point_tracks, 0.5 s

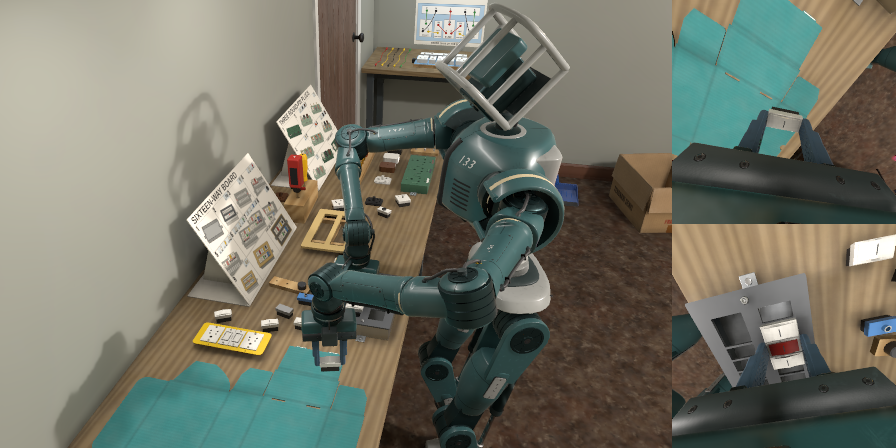R 55 200 1543, 1 85 53, -97 -12 22, 44. L -13 290 1247, 2 85 53, 100 -4 4, 44. Base. Camera 1047, -2 -85 -53
0: (355.9, 261.2, 1.480)
1: (367.2, 299.6, 1.536)
2: (344.0, 295.9, 1.550)
10: (327.6, 315.0, 1.184)
11: (343.6, 356.6, 1.249)
12: (314.1, 358.1, 1.246)
base: (0.000, 0.000, 0.000)

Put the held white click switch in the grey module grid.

0: (355.8, 261.2, 1.480)
1: (370.1, 300.0, 1.535)
2: (341.2, 295.5, 1.552)
10: (327.5, 315.0, 1.184)
11: (340.4, 356.8, 1.248)
12: (317.3, 358.0, 1.247)
